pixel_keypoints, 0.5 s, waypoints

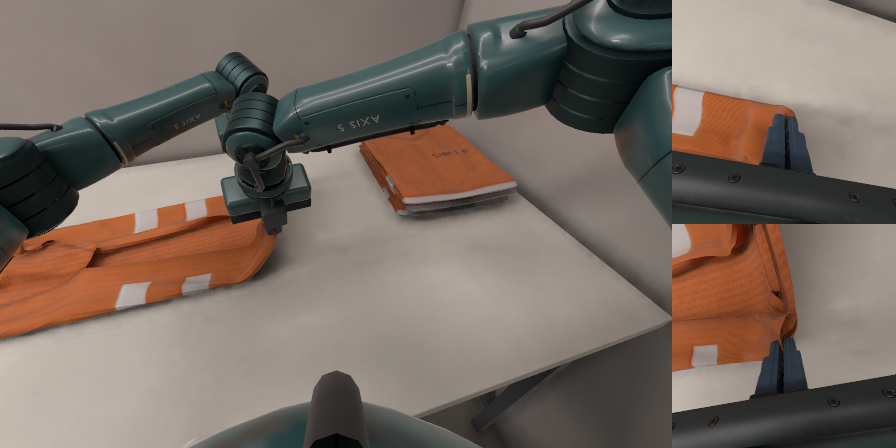R -104 3 493, -11 47 87, 94 -24 25, 3. L -175 -139 640, -16 37 92, 94 -22 25, 2. Base. Head 0 43. Camera 1242, 0 -73 -68

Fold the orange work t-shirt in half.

R425432484428500488439496486 L409342491419398492412400494 B500500500 E500499
